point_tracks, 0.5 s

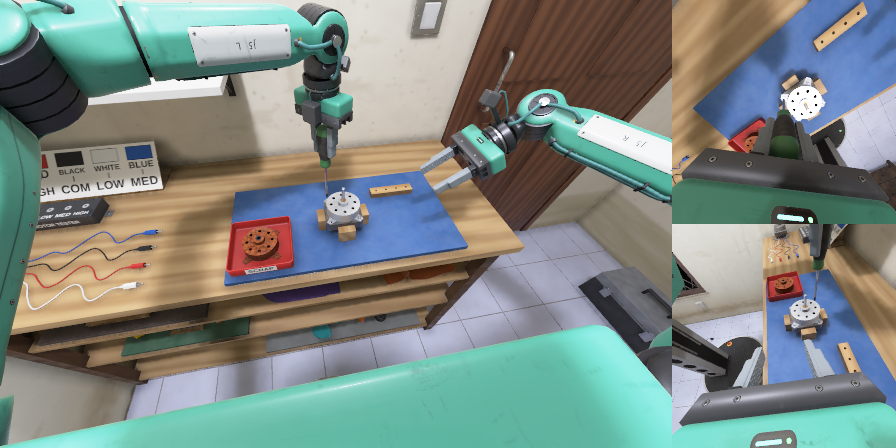R 210 -101 535, -80 48 35, -18 -75 63, 58. L -25 -169 554, 0 64 77, 80 46 -39, 29. Base. Head -10 50. Camera 547, 0 -64 -77
0: (488.1, 143.6, 0.493)
1: (439.8, 188.6, 0.510)
2: (424.3, 165.6, 0.560)
10: (321.6, 91.5, 0.462)
11: (332.5, 151.4, 0.545)
12: (315.6, 144.0, 0.564)
base: (0.000, 0.000, 0.000)
head: (-0.175, 0.871)

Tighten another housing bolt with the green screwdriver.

0: (488.3, 143.4, 0.492)
1: (440.0, 188.5, 0.509)
2: (424.5, 165.5, 0.559)
10: (321.4, 91.1, 0.460)
11: (327.7, 145.9, 0.556)
12: (319.9, 148.6, 0.550)
